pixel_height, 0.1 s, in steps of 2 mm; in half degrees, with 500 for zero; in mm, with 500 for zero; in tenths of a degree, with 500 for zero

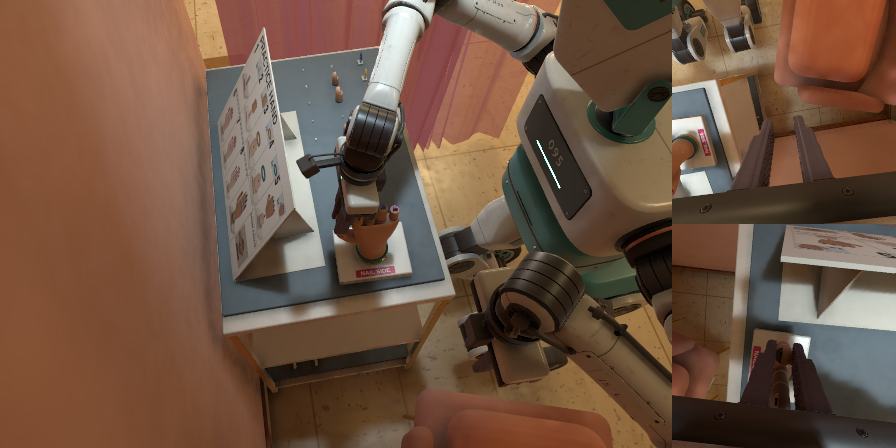R -2 799 418, -17 99 -2, -13 0 99, 20. L 196 722 163, 1 100 0, 14 -1 -99, 25. Base. Camera 1742, -1 89 46, 100 1 0

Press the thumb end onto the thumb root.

R339219473500500500511 L479352510 B500500500
